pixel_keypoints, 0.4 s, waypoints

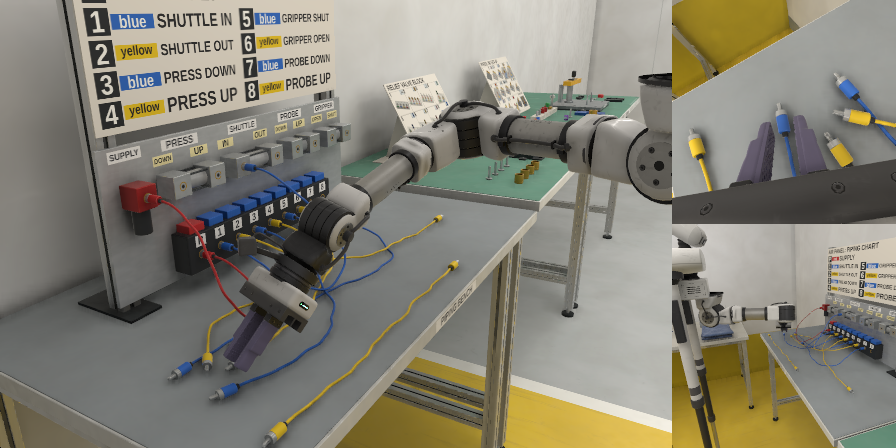R -135 185 804, -54 82 -17, -61 -25 75, 22. Base. Camera 488, -3 -94 -33

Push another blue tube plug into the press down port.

R441620496402740494387721494 B500500500
